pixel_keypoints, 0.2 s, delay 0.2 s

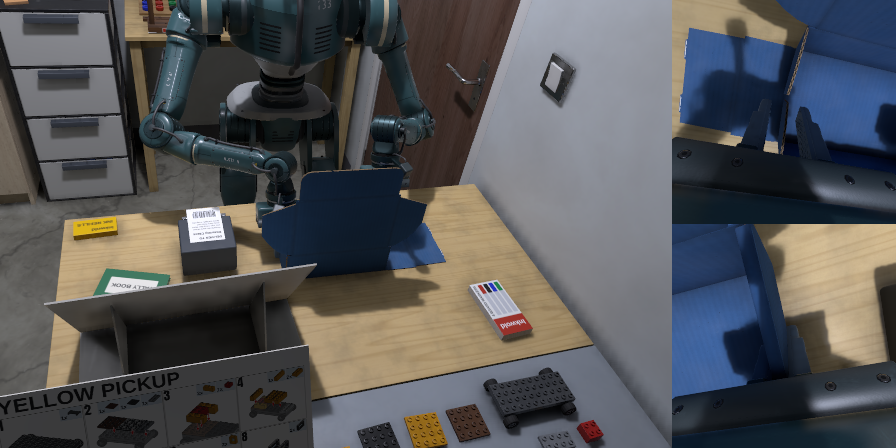R -131 65 1285, -4 93 37, -96 6 -26, 9. L 113 -22 1314, -2 94 35, -97 7 -24, 30. Base. Camera 926, 12 -74 -66

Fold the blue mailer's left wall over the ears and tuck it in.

R444475507448545503440546505 L589416497572484511591482511 B500500500
